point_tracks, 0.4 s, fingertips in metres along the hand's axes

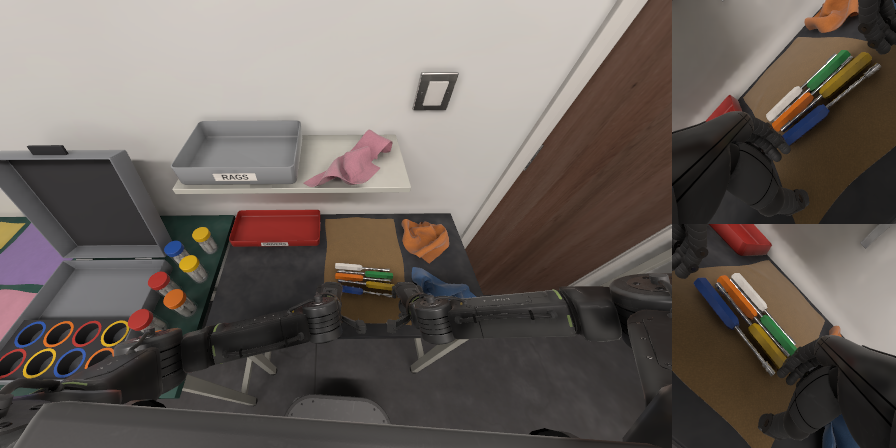R 170 219 672, 0 63 78, -9 -77 63, 42, tips 13 12 105, 18 66 105, 4 67 105, -10 68 102, -23 69 92. L -3 218 673, 0 63 78, -11 78 -62, 41, tips 12 -13 105, 18 -66 105, 3 -67 105, -10 -67 102, -23 -68 91. Base. Camera 708, 0 -63 -78
0: (407.9, 284.6, 0.579)
1: (400.7, 315.4, 0.653)
2: (395.1, 293.0, 0.692)
3 thumb: (0.013, 0.012, 0.105)
4 index: (0.018, 0.066, 0.105)
5 middle: (0.004, 0.067, 0.105)
6 ring: (-0.010, 0.068, 0.102)
7 little: (-0.023, 0.069, 0.092)
10: (333.8, 284.4, 0.580)
11: (332.7, 314.9, 0.654)
12: (335.3, 292.8, 0.692)
13 thumb: (0.012, -0.013, 0.105)
14 index: (0.018, -0.066, 0.105)
15 middle: (0.003, -0.067, 0.105)
16 ring: (-0.010, -0.067, 0.102)
17 little: (-0.023, -0.068, 0.091)
base: (0.000, 0.000, 0.000)

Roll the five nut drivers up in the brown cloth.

0: (405.2, 289.8, 0.601)
1: (398.5, 319.1, 0.675)
2: (393.2, 297.2, 0.713)
7 little: (-0.023, 0.070, 0.092)
10: (334.0, 288.7, 0.603)
11: (332.9, 317.7, 0.677)
12: (335.4, 296.2, 0.715)
15 middle: (0.003, -0.066, 0.105)
